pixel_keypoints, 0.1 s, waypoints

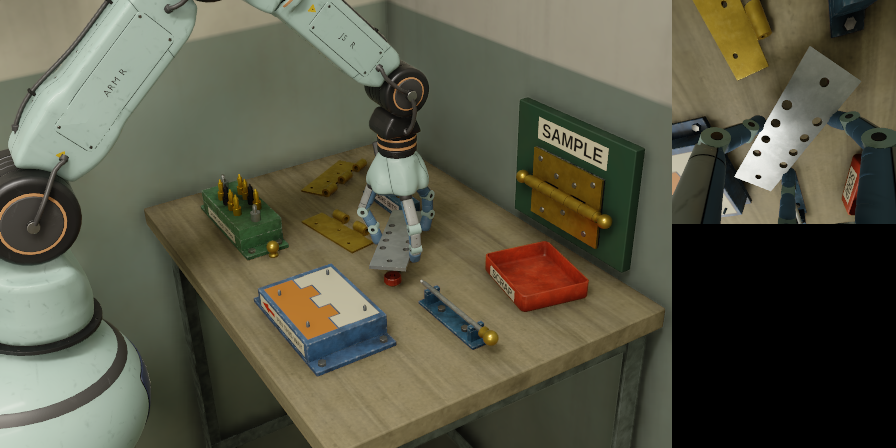R 99 19 1338, 5 87 49, 96 9 -25, 83, tips 0 -32 150, 47 34 146, -47 35 146. Base. Camera 728, -6 -87 -49

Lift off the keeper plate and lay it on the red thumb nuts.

R560429505533525504588533507t500521494i499489500m500489500 B500500500
